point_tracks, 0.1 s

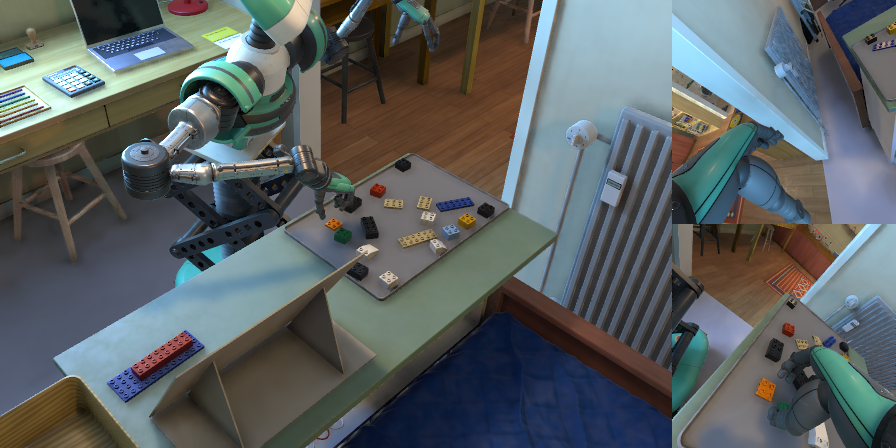R -12 -35 1683, -3 77 64, 71 -44 55, 41, tips 15 19 124, 24 75 125, 7 75 125, -10 40 66, -21 39 59. L 234 -540 2065, -1 77 64, -92 -25 29, 96, tips 15 12 123, 21 -106 124, 4 -106 125, -13 -107 122, -28 -104 102. Base. Camera 1115, 1 -77 -64
0: (331.5, 168.6, 1.606)
1: (321.2, 214.1, 1.666)
2: (339.0, 203.4, 1.700)
3: (0.015, 0.019, 0.124)
4: (0.024, 0.075, 0.125)
5: (0.007, 0.075, 0.125)
6: (-0.010, 0.040, 0.066)
7: (-0.021, 0.039, 0.059)
10: (416.4, 4.3, 1.988)
11: (394.6, 39.7, 2.082)
12: (431.5, 46.7, 2.048)
13: (0.015, 0.012, 0.123)
14: (0.021, -0.106, 0.124)
15: (0.004, -0.106, 0.125)
16: (-0.013, -0.107, 0.122)
17: (-0.028, -0.104, 0.102)
base: (0.000, 0.000, 0.000)

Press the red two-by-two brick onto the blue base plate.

0: (346.0, 158.1, 1.638)
1: (337.4, 204.0, 1.696)
2: (351.6, 192.2, 1.734)
3: (0.015, 0.018, 0.124)
4: (0.024, 0.074, 0.125)
10: (416.4, 4.3, 1.988)
11: (394.5, 39.7, 2.082)
12: (431.5, 46.6, 2.048)
